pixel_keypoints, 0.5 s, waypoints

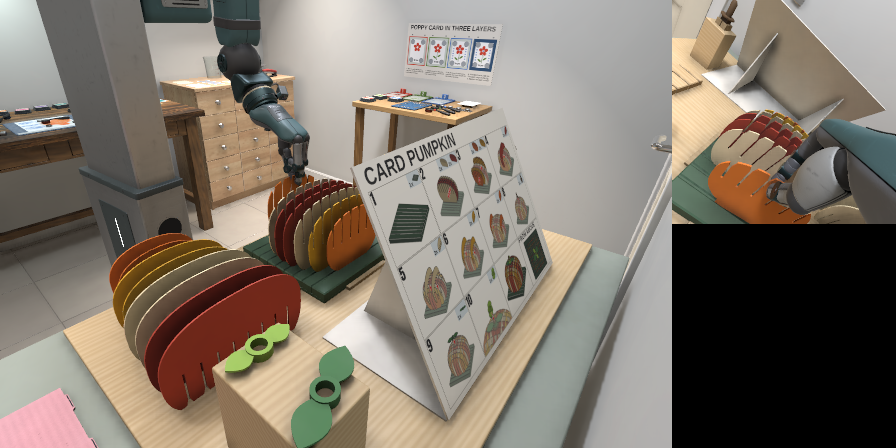R -78 -89 720, 6 91 41, 69 26 -67, 0, tips 15 40 124, 17 53 126, 6 44 68. Base. Camera 1246, 1 -88 -47

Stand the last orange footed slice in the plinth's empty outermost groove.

R451336498454431498461434498t502505499i501495499m500500499 B500500500
